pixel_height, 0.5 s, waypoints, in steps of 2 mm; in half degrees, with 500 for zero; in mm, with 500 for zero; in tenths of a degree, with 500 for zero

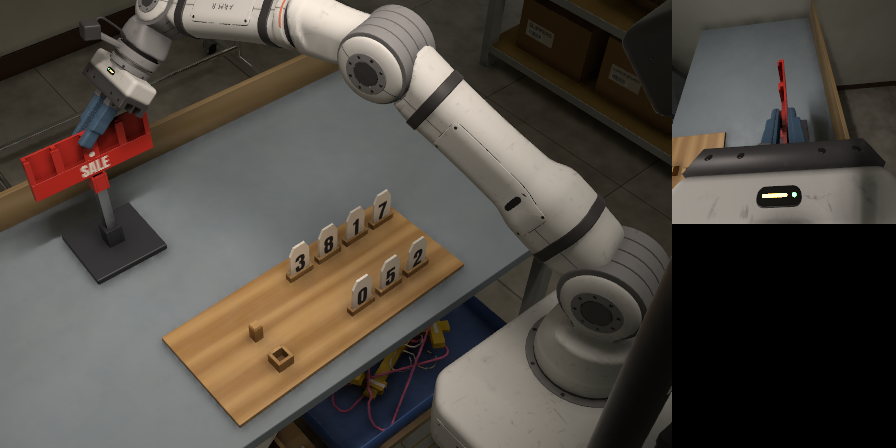R -370 811 954, -57 67 -48, -63 1 77, 10. Base. Camera 1872, 0 72 69, 100 -1 0

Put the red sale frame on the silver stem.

R087147519500500500520 B500500500
